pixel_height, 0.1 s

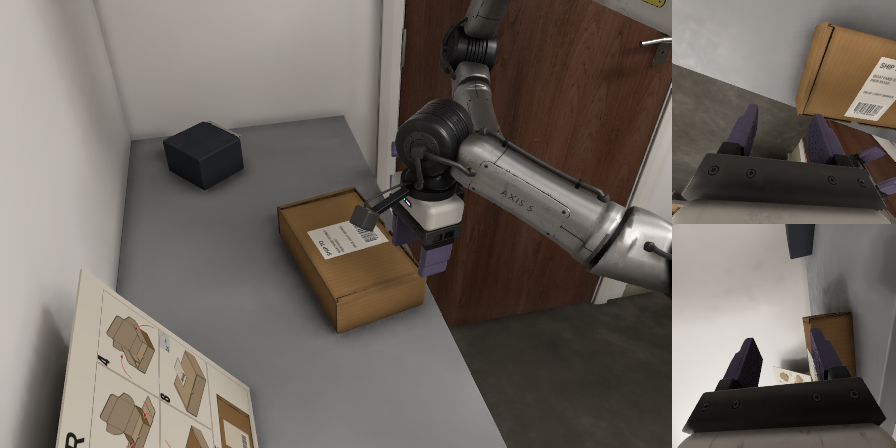R 102 578 891, -100 0 6, 0 100 0, 60. L 105 525 601, -4 100 -2, -41 1 91, 60. Base. Camera 686, -1 62 78, 100 1 0

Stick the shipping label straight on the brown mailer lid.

done
